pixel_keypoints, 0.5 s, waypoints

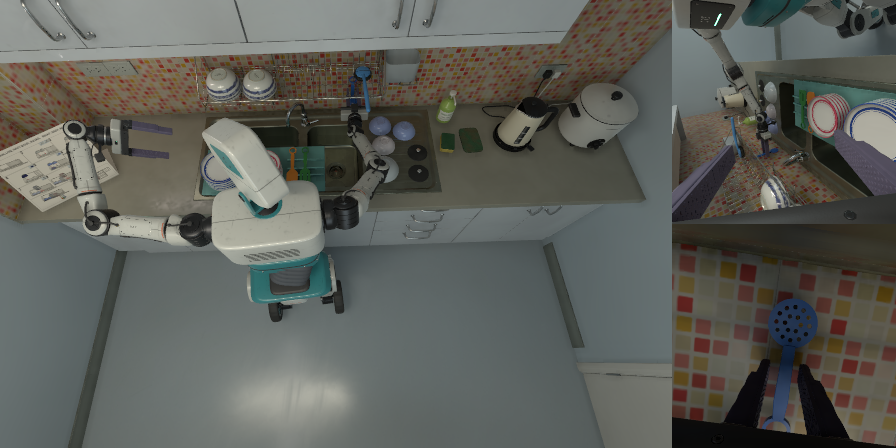R 83 -655 1589, -3 -91 41, -100 4 0, 36. L -613 -290 1167, 85 2 52, -48 44 76, 128. Base. Camera 1350, -2 -39 -92

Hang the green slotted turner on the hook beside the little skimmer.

R517338489521309490510310490 L292372500330398500333359500 B499500500
